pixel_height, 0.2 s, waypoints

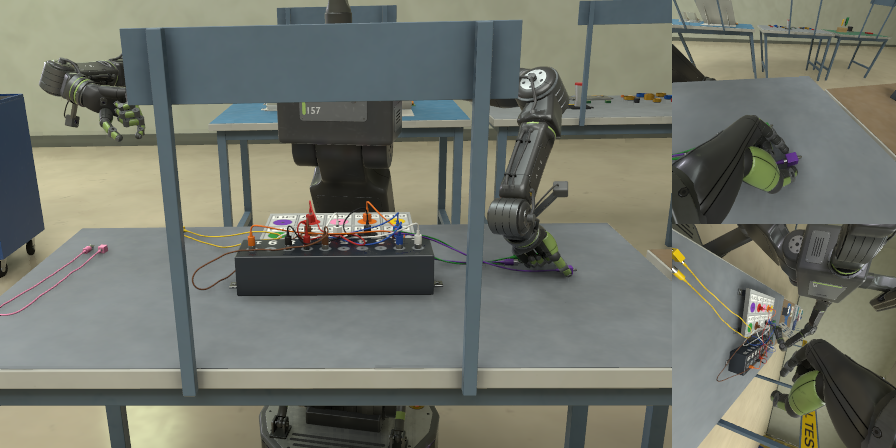R -439 260 1433, 40 51 -76, 89 -1 46, 13, tips 15 27 124, 15 66 125, 6 43 74, -10 40 66, -22 39 59. L 439 516 1286, 64 77 -1, 0 -1 -100, 12, tips 16 -28 124, 16 -65 125, 7 -44 74, -10 -40 66, -21 -39 60. Base. Camera 530, -1 31 95, 100 2 0

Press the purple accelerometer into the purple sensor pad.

R127134271500500501499t500500500i500500500m500500500r500500500l500500500 L561266013500500501493t499495500i500504500r500500500l500500500 B500500500
